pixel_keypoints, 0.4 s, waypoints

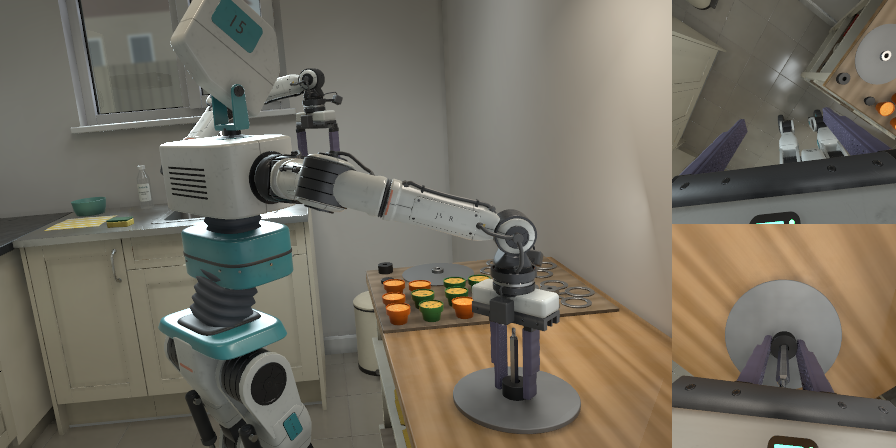R 294 263 941, 8 97 22, 66 11 -74, 41. L -48 -169 1725, 9 97 22, 68 10 -73, 128. Base. Camera 1373, -8 -97 -22

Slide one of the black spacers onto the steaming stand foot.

R676635500658727505698749495 L480355500 B500500500
